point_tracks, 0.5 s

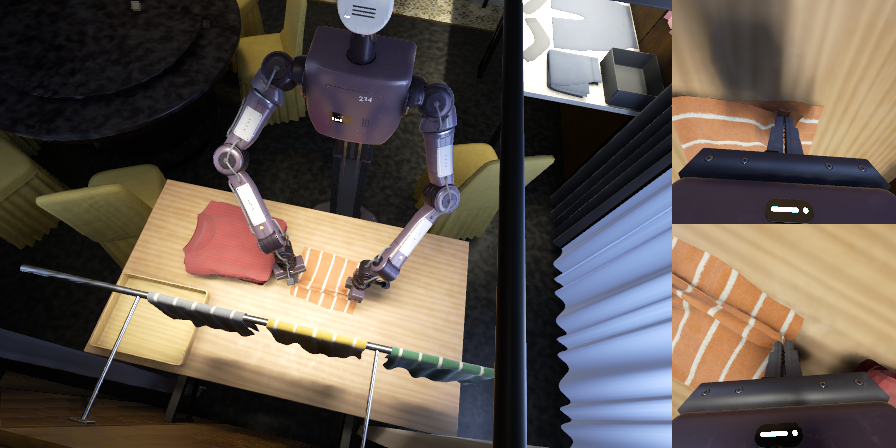R -159 216 1496, 10 60 80, -94 31 -11, 3. L 58 270 1480, -24 53 82, -20 80 -57, 2. Base. Camera 2265, 4 -45 -89
0: (287.1, 263.3, 1.400)
1: (296.2, 278.5, 1.497)
2: (290.4, 280.4, 1.494)
10: (359.4, 281.6, 1.382)
11: (349.7, 297.1, 1.473)
12: (350.7, 291.9, 1.486)
base: (0.000, 0.000, 0.000)

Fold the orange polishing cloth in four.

0: (285.9, 265.6, 1.399)
1: (296.7, 280.0, 1.497)
2: (287.7, 283.2, 1.493)
10: (358.7, 286.6, 1.378)
11: (348.8, 302.2, 1.470)
12: (350.9, 291.9, 1.491)
